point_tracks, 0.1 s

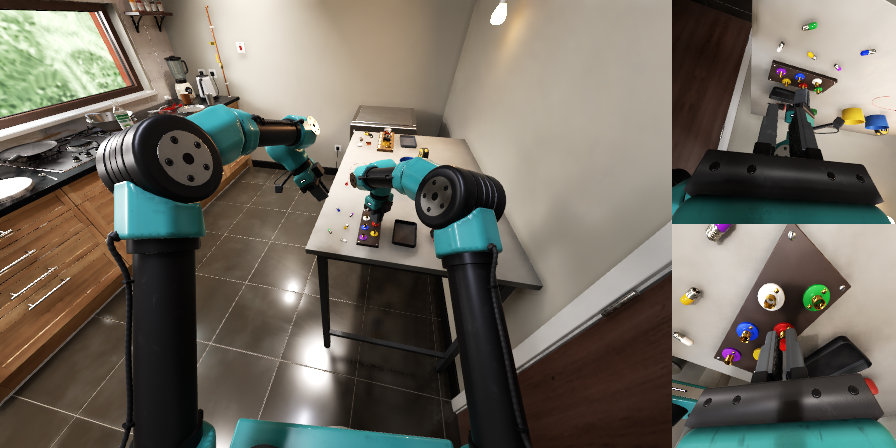R 154 -24 894, 0 76 65, 81 -38 44, 9. L -44 -97 753, 55 66 51, 8 -65 76, 17. Camera 615, 0 -75 -66
0: (379.4, 190.1, 0.816)
1: (372.7, 218.2, 0.888)
2: (378.2, 215.4, 0.901)
10: (297.9, 163.0, 0.691)
11: (322.1, 189.6, 0.767)
12: (320.7, 196.0, 0.739)

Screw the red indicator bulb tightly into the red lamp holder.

0: (379.4, 190.0, 0.816)
1: (372.0, 218.6, 0.886)
2: (378.9, 215.1, 0.902)
